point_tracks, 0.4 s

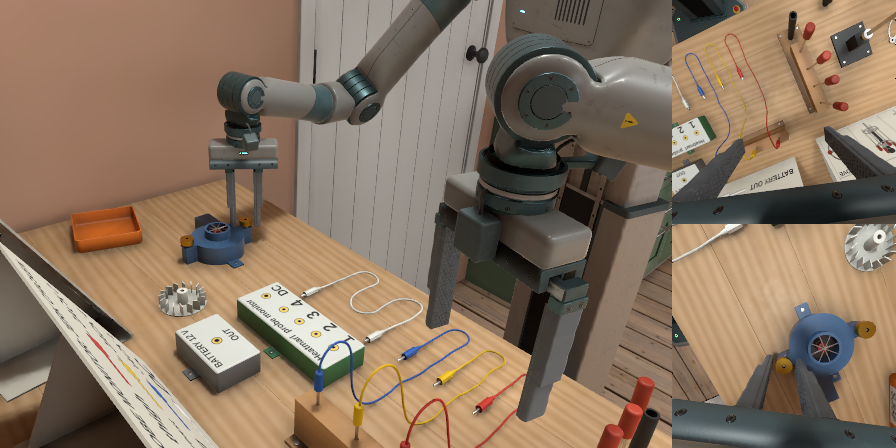R -184 -10 1178, -5 89 46, -99 3 -16, 36. L 139 126 556, -5 89 46, 45 43 -78, 128. Base. Camera 1396, 5 -89 -46
0: (242.9, 163.0, 1.123)
1: (258.2, 217.8, 1.183)
2: (230.3, 218.6, 1.174)
10: (503.0, 246.3, 0.500)
11: (535.2, 407.5, 0.498)
12: (434.8, 312.0, 0.613)
base: (0.000, 0.000, 0.000)

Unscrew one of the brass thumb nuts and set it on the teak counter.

0: (243.7, 163.2, 1.123)
1: (249.7, 218.5, 1.178)
2: (239.9, 218.0, 1.178)
10: (503.1, 245.8, 0.500)
11: (535.3, 407.0, 0.498)
12: (434.8, 311.6, 0.613)
